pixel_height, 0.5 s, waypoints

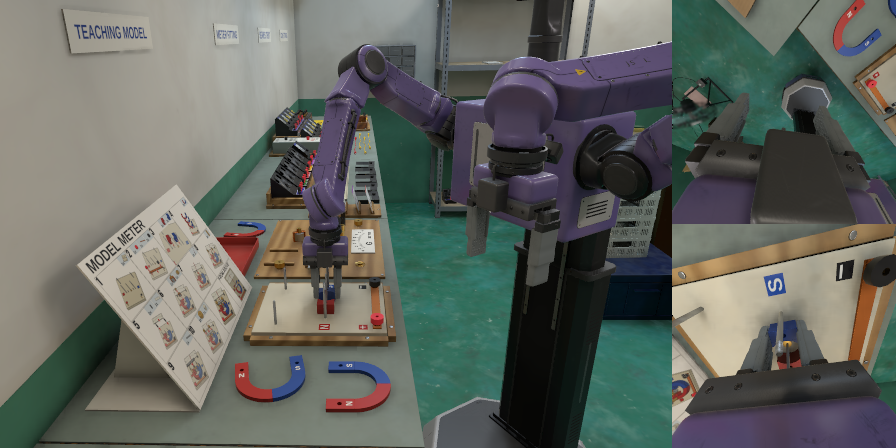R -31 523 970, 0 100 0, 100 0 -4, 36. L 219 281 598, 0 100 0, -49 0 87, 94. Base. Camera 558, -1 35 94, 100 2 0

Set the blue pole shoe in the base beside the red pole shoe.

R326290033500500500515 L504259277 B500500500
